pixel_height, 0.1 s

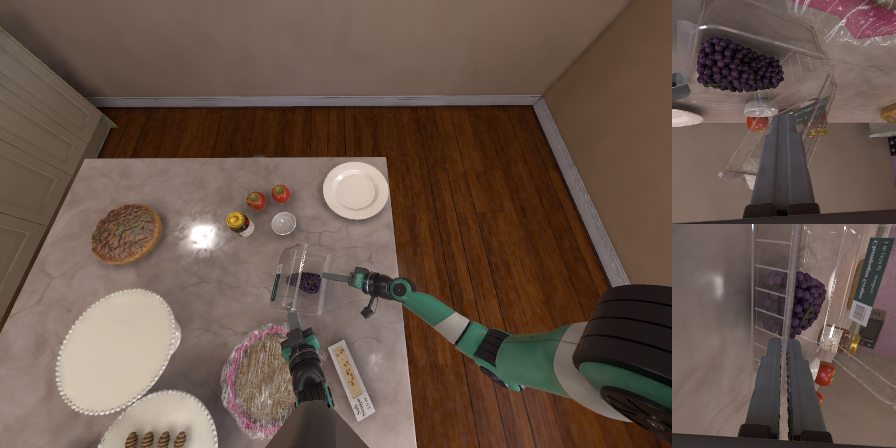R -27 741 106, -85 48 21, -48 -88 7, 5. L -127 673 10, -35 58 73, -90 0 -43, 0. Base. Camera 795, 0 93 36, 100 0 0

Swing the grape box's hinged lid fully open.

R327275053500500499501 L268301137498493499501
